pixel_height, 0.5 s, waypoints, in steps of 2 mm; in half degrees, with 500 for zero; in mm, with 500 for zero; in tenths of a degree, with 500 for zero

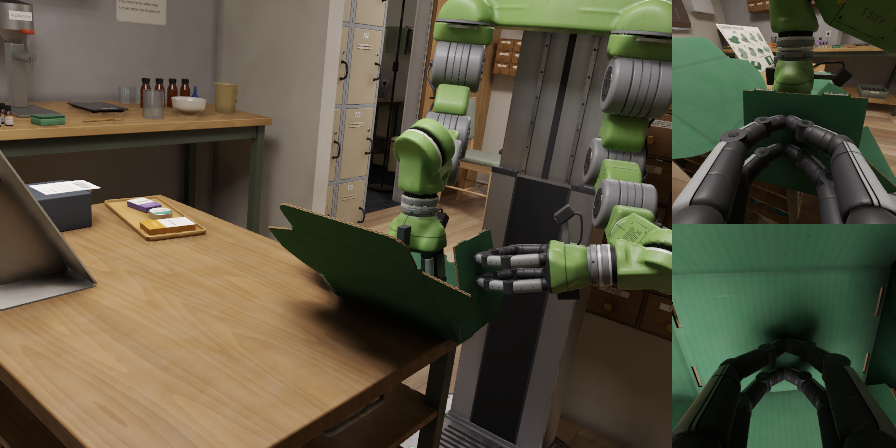R 165 401 912, 5 100 -5, 79 -7 -61, 0, tips 19 -3 145, 18 6 146, -18 4 146, -18 -5 145. L 259 316 855, -90 26 35, 38 7 92, 0, tips 18 7 145, 18 -4 146, -18 -6 145, -18 5 145. Base. Camera 1277, 3 30 96, 100 -9 0

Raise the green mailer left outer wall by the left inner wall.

R410307429501501500500t500522487i500466479m500468479r500530480 L539302468502486507500t500479488i500530479m500530480r500471480 B500500500
